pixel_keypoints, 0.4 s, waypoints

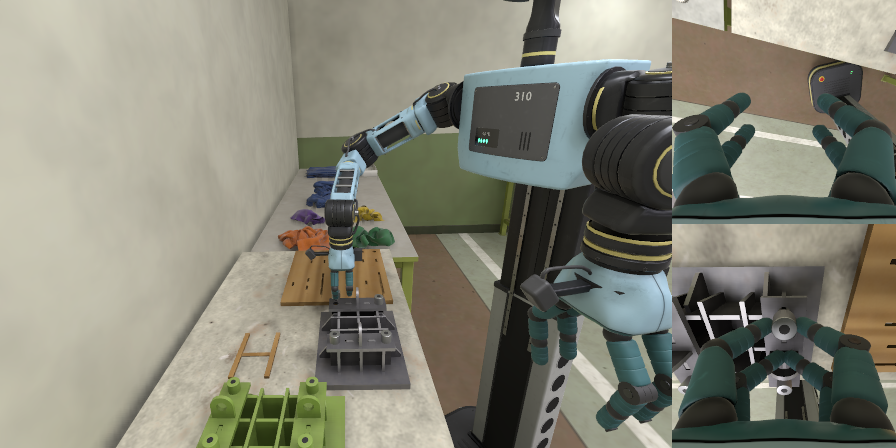R 17 180 888, 3 94 34, 1 -34 94, 18, tips 18 -17 131, 19 18 131, -19 7 127, -19 -6 127. L 254 156 338, 3 94 34, -20 -33 92, 63, tips 19 39 131, 19 -40 131, -19 -40 131, -19 40 131. Base. Camera 583, -3 -94 -35

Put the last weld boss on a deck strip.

R502541500505605511505598494t500511496i500481492m500495497r500505498 L778571500717688494786777507t500500500i500500500m500500500r500500500 B500500500
